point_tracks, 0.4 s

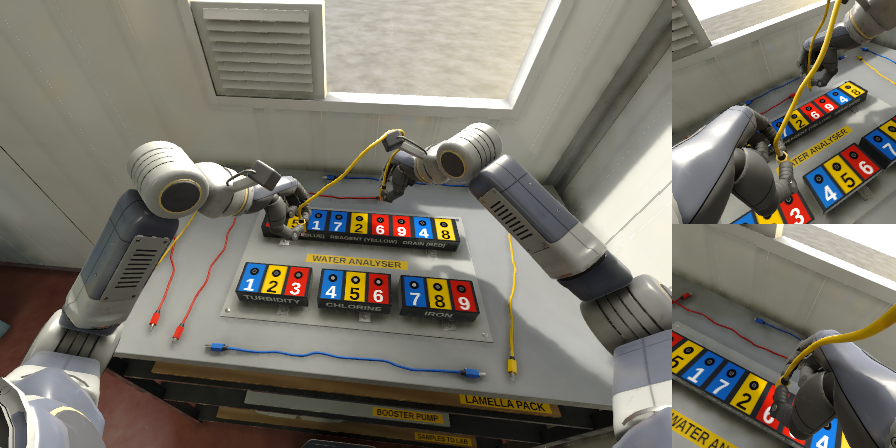R 101 -67 650, -37 60 70, 0 -76 65, 2, tips 18 34 107, 19 57 109, 6 45 62, -10 43 56, -22 42 50. L -56 7 524, 42 68 60, -29 73 -62, 2, tips 18 -34 107, 18 -57 109, 6 -45 63, -10 -43 56, -22 -42 51. Base. Camera 1387, 0 -68 -73
0: (412.2, 148.8, 0.565)
1: (382.1, 195.4, 0.642)
2: (381.0, 188.5, 0.657)
3: (0.018, 0.034, 0.107)
4: (0.019, 0.057, 0.109)
5: (0.006, 0.045, 0.062)
6: (-0.010, 0.043, 0.056)
7: (-0.022, 0.042, 0.050)
10: (264.8, 173.7, 0.452)
11: (300.9, 231.8, 0.518)
12: (305.4, 222.5, 0.531)
13: (0.018, -0.034, 0.107)
14: (0.018, -0.057, 0.109)
15: (0.006, -0.045, 0.063)
16: (-0.010, -0.043, 0.056)
17: (-0.022, -0.042, 0.051)
base: (0.000, 0.000, 0.000)

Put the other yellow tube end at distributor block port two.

0: (385.9, 151.3, 0.608)
1: (361.2, 195.2, 0.684)
2: (360.1, 189.2, 0.697)
3: (0.021, 0.060, 0.089)
4: (0.025, 0.032, 0.089)
7: (-0.021, 0.041, 0.051)
10: (232.7, 198.9, 0.500)
11: (270.7, 248.3, 0.565)
12: (274.9, 240.2, 0.578)
13: (0.020, -0.059, 0.089)
14: (0.025, -0.031, 0.086)
